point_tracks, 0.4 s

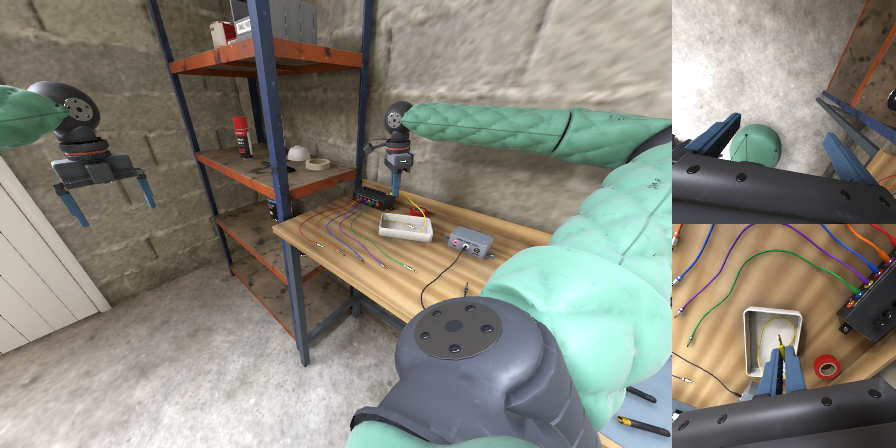R 187 -104 711, 6 88 47, -6 -47 88, 6. L -497 -30 515, 0 87 50, 63 -38 67, 110. Camera 390, 0 -87 -50
0: (396.3, 151.2, 0.654)
1: (395.0, 191.6, 0.700)
2: (392.7, 188.8, 0.722)
10: (90.4, 156.9, 0.455)
11: (152.1, 200.9, 0.559)
12: (79.0, 220.5, 0.471)

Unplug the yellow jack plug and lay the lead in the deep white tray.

0: (401.5, 174.0, 0.659)
1: (395.9, 212.6, 0.704)
2: (391.3, 210.3, 0.719)
10: (89.8, 156.5, 0.454)
11: (151.6, 200.7, 0.557)
12: (78.2, 220.3, 0.470)
